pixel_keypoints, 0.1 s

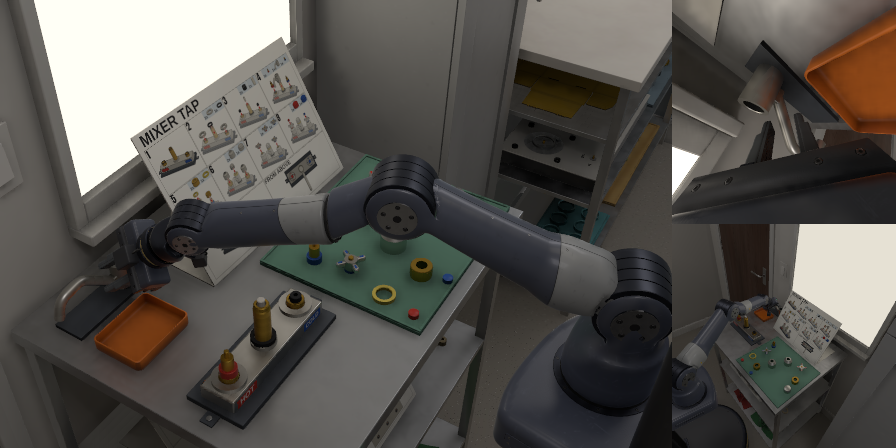R -382 87 1419, -72 37 59, 31 93 -21, 31. Base. Camera 1917, 1 -76 -65

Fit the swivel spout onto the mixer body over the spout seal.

R310544507265559507273601507 B500500500
